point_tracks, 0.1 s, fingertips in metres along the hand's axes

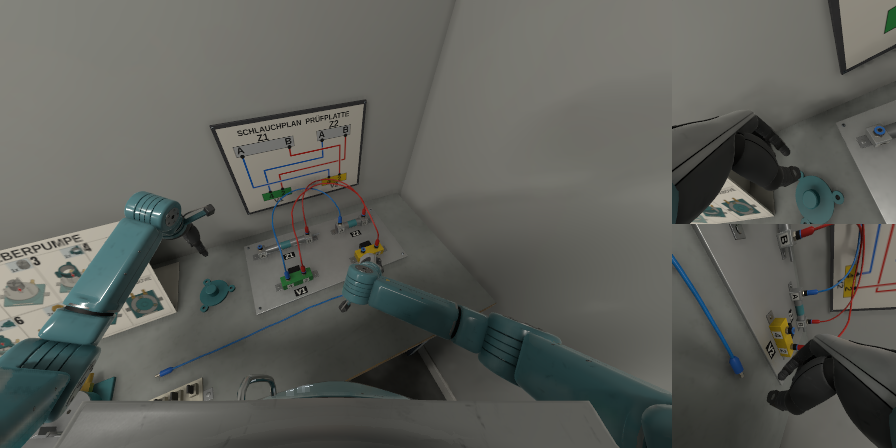R 143 156 683, 63 46 62, -19 -68 70, 10, tips 15 29 124, 15 65 125, 7 44 74. L -384 72 644, 18 75 64, 66 39 -64, 10, tips 15 -29 124, 16 -65 125, 6 -44 74. Base. Head 0 49. Camera 688, 0 -66 -75
0: (359.7, 259.8, 0.608)
1: (383.5, 278.3, 0.673)
2: (380.1, 269.9, 0.694)
3 thumb: (0.015, 0.029, 0.124)
4 index: (0.015, 0.065, 0.125)
5 middle: (0.007, 0.044, 0.074)
10: (174.7, 216.1, 0.567)
11: (202.8, 250.6, 0.634)
12: (199.8, 245.8, 0.654)
13 thumb: (0.015, -0.029, 0.124)
14 index: (0.016, -0.065, 0.125)
15 middle: (0.006, -0.044, 0.074)
base: (0.000, 0.000, 0.000)
head: (0.000, 0.852)

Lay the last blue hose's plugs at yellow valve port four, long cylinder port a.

0: (360.0, 259.8, 0.609)
1: (383.7, 278.4, 0.673)
2: (380.3, 269.9, 0.695)
4 index: (0.015, 0.064, 0.125)
10: (175.2, 216.0, 0.567)
11: (203.3, 250.5, 0.634)
12: (200.2, 245.6, 0.654)
14 index: (0.015, -0.066, 0.126)
15 middle: (0.006, -0.044, 0.073)
base: (-0.015, 0.041, -0.029)
head: (-0.002, 0.851)
